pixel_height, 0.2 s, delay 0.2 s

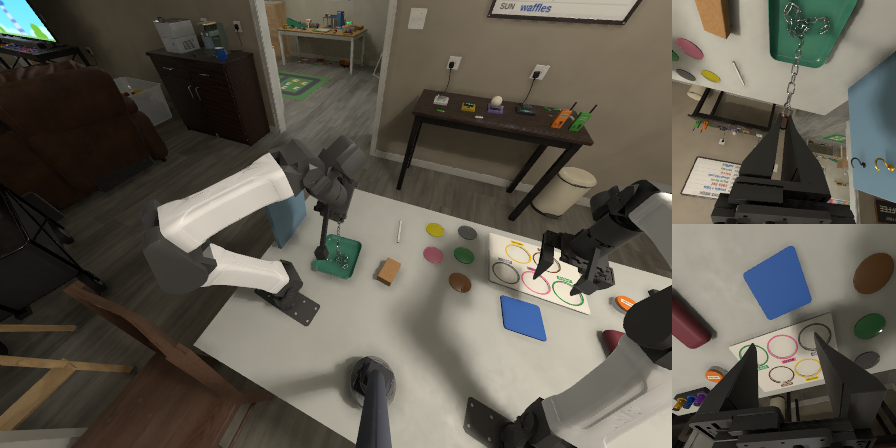R 541 515 250, 1 100 0, -83 1 55, 75. L 9 441 395, 28 80 53, -92 5 40, 9. Camera 642, 0 76 65, 100 0 0

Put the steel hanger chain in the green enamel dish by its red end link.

R554283127 L339236128484492506491
